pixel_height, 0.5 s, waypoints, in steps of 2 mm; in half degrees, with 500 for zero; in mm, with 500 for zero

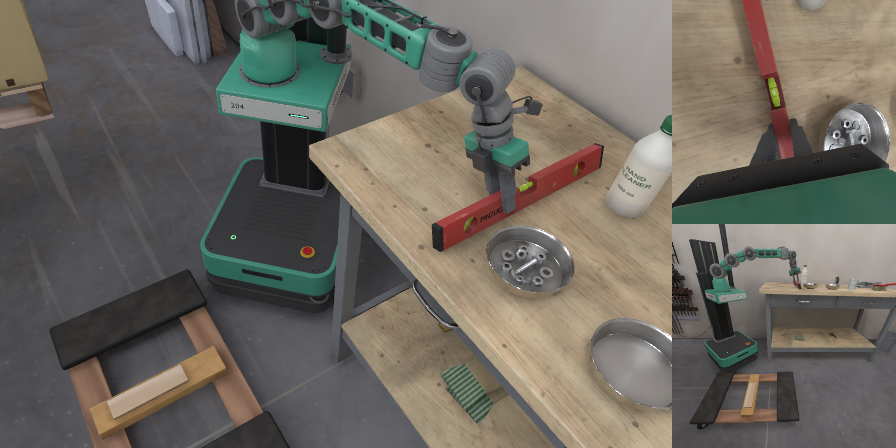R 346 736 733, 31 94 -16, 51 -31 -80, 22. Camera 1669, 3 74 67, 100 -4 0

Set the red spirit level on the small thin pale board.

R483179496502519501479
